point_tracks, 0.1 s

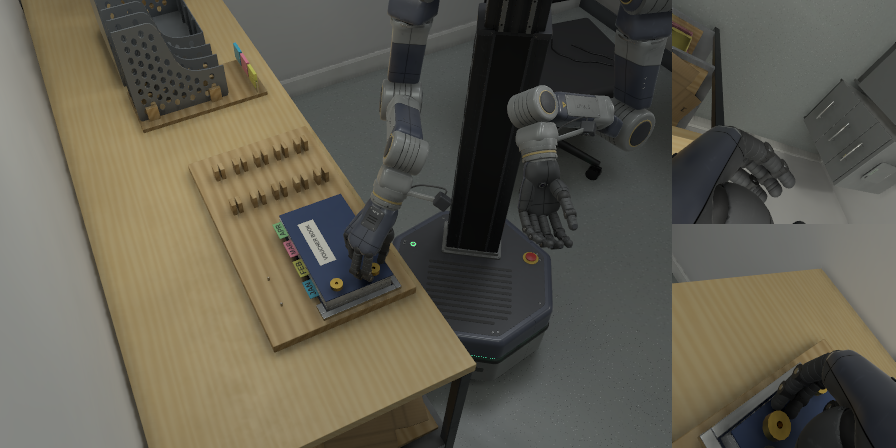R 74 82 1256, 4 65 76, -63 60 -48, 31, tips 15 24 124, 23 70 125, 7 70 125, -9 40 66, -22 39 59. L 401 15 1115, 16 73 -67, 3 -68 -73, 30, tips 15 -24 124, 21 -69 126, 4 -69 125, -13 -70 122, -28 -72 109. Base. Camera 1843, -3 -66 -75
0: (373.0, 225.5, 1.165)
1: (380.7, 257.0, 1.269)
2: (364.9, 273.7, 1.244)
3: (0.015, 0.024, 0.124)
4: (0.023, 0.070, 0.125)
5: (0.007, 0.070, 0.125)
6: (-0.009, 0.040, 0.066)
7: (-0.022, 0.039, 0.059)
10: (540.7, 184.0, 1.195)
11: (571.1, 221.8, 1.097)
12: (562.7, 241.1, 1.134)
13: (0.015, -0.024, 0.124)
14: (0.021, -0.069, 0.126)
15: (0.004, -0.069, 0.125)
16: (-0.013, -0.070, 0.122)
17: (-0.028, -0.072, 0.109)
base: (0.000, 0.000, 0.000)

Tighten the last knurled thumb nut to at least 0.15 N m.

0: (372.9, 225.4, 1.165)
1: (375.5, 255.5, 1.271)
2: (369.1, 275.8, 1.240)
5: (0.006, 0.070, 0.125)
7: (-0.021, 0.040, 0.059)
10: (540.8, 184.3, 1.195)
11: (571.2, 222.2, 1.097)
12: (562.7, 241.5, 1.133)
16: (-0.012, -0.070, 0.122)
